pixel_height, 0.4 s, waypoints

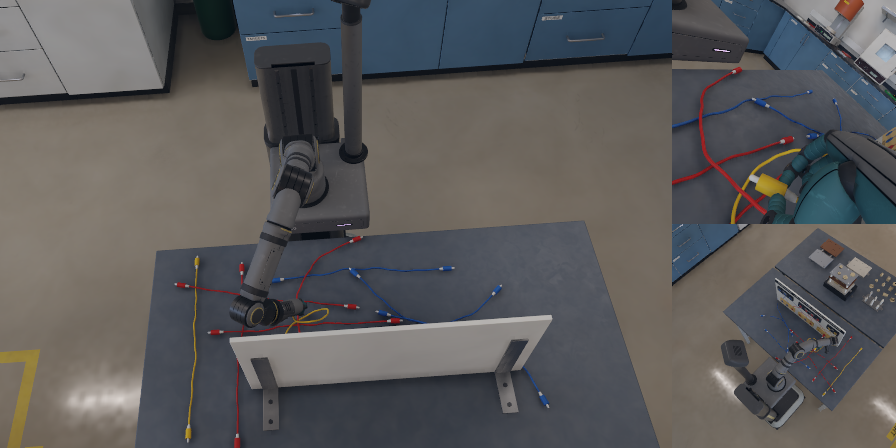R -165 1487 677, -6 99 15, 95 1 32, 3, tips 15 28 90, 16 48 92, 5 38 52. Base. Camera 1574, -3 84 54, 100 3 0

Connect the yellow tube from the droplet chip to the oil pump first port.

R279303158510557505497t502515493i503485491m500500500 B500500500
